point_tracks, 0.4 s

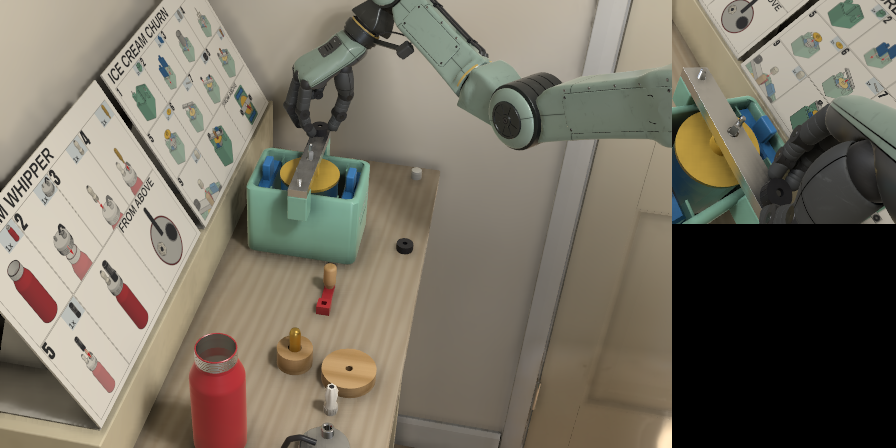R -28 -179 1681, -7 79 61, -95 14 -29, 25, tips 20 33 149, 31 76 150, 8 78 150, -13 48 79. Camera 1068, 4 -80 -60
0: (323.3, 62.0, 1.608)
1: (331.2, 121.0, 1.687)
2: (307.3, 123.8, 1.674)
3: (0.020, 0.033, 0.149)
4: (0.031, 0.076, 0.150)
5: (0.008, 0.078, 0.150)
6: (-0.013, 0.048, 0.079)

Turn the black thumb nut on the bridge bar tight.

0: (322.9, 62.0, 1.606)
1: (326.1, 123.3, 1.679)
2: (312.0, 121.1, 1.681)
3: (0.022, 0.053, 0.143)
4: (0.030, 0.065, 0.147)
5: (0.007, 0.068, 0.146)
6: (-0.013, 0.048, 0.073)
